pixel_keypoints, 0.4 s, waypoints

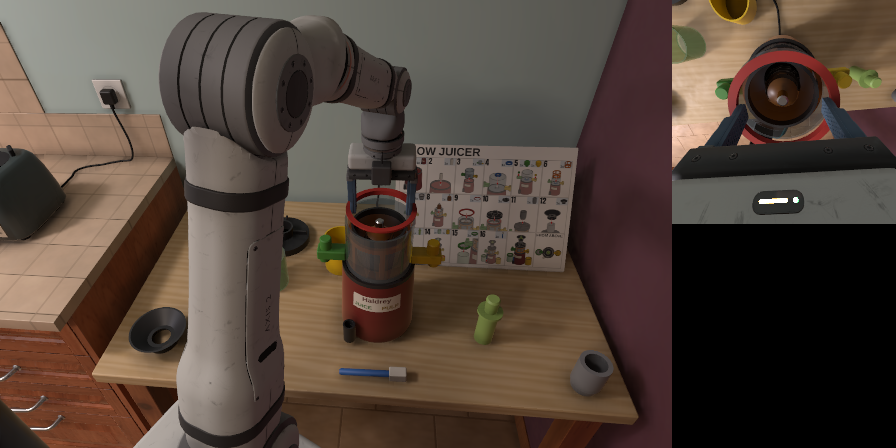R 83 -33 816, 5 77 64, 99 4 -12, 91. Base. Camera 816, -4 -77 -64

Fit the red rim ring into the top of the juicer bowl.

R544392506512475506574478506
